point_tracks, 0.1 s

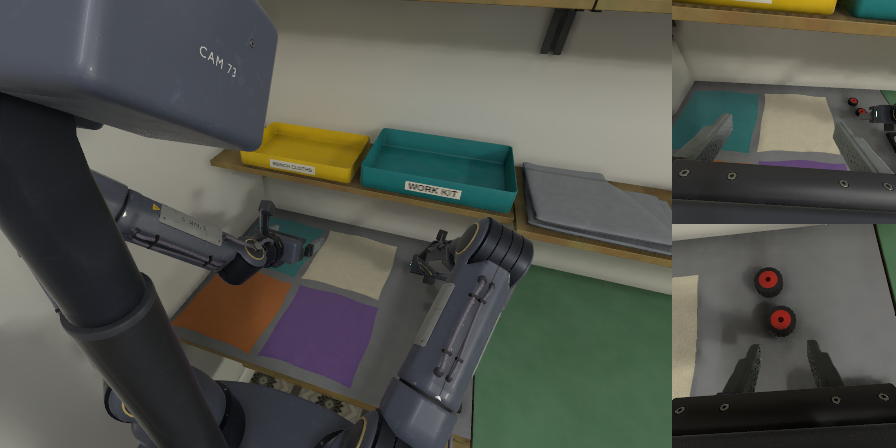R 285 153 1068, 18 31 93, 94 21 -25, 49. L -93 28 827, 34 -17 92, 92 24 -30, 110. Base. Camera 819, 1 -78 -62
0: (431.2, 265.4, 0.956)
1: (416.7, 270.1, 1.077)
2: (439.6, 275.7, 1.060)
10: (269.8, 246.4, 0.716)
11: (320.8, 241.9, 0.808)
12: (272.0, 228.0, 0.846)
base: (0.000, 0.000, 0.000)

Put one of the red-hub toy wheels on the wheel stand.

0: (431.3, 261.6, 0.988)
1: (417.3, 266.4, 1.109)
2: (439.5, 271.9, 1.092)
10: (269.7, 246.5, 0.716)
11: (320.7, 241.9, 0.808)
12: (271.9, 228.0, 0.846)
